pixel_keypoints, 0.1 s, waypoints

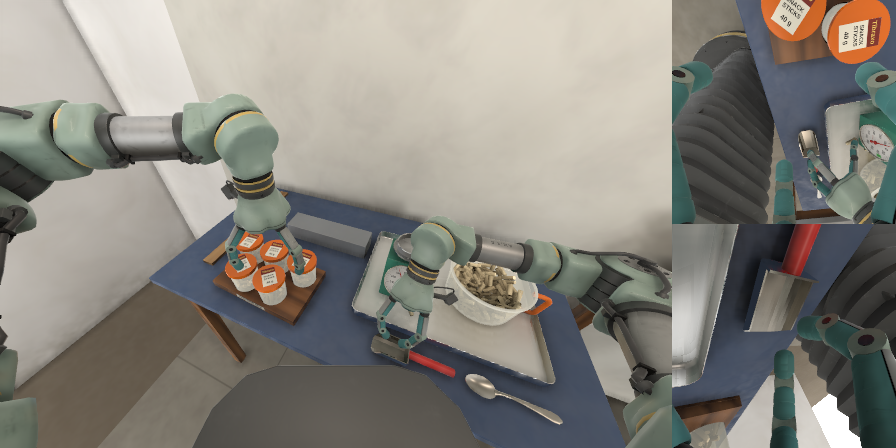R 135 249 508, -27 93 27, -41 14 -90, 90, tips 0 -117 122, 18 10 147, -18 11 147. L -127 59 456, 0 76 65, 9 -64 76, 119, tips 0 68 147, 59 -33 147, -59 -34 147. Base. Head 0 40. Camera 1369, 0 -76 -65

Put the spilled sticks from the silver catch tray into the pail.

R573600525559647515551687530t500500501i499500500m500499500 L424470501446507505426586493t500500500i500500500m500500500 B500500500 E500500
